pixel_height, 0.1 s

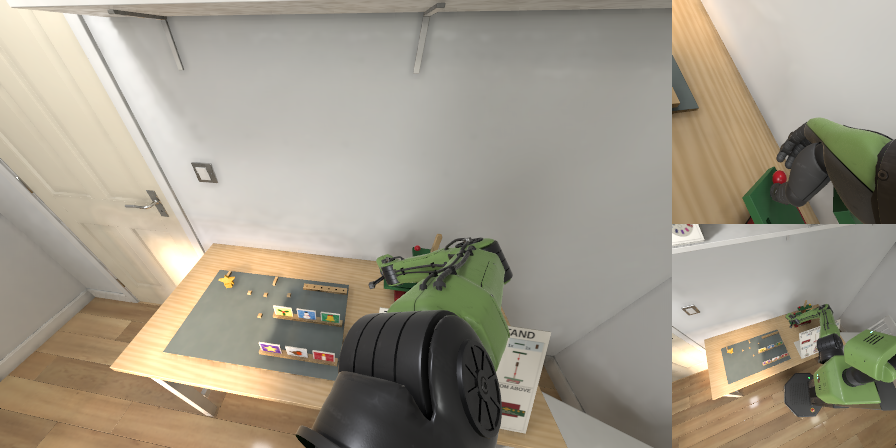R 208 738 588, 31 94 17, -21 -11 97, 30, tips 15 24 125, 24 69 125, 6 69 126, -10 40 66. Base. Head -60 39. Camera 822, 0 63 78, 100 0 0

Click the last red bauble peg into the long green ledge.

R386271098500500500501t501499500i500499500m500500500r500500500 B500500500 E500500
